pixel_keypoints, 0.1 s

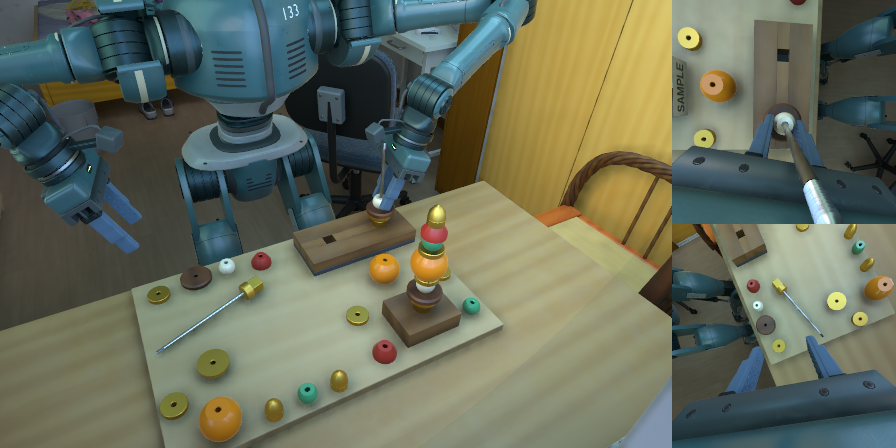R -303 8 689, 41 65 64, 26 59 -76, 60. L 90 -49 897, -33 80 51, -27 -59 76, 28. Base. Camera 1404, 0 -79 -62

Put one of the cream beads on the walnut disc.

L571378500540448505551474495
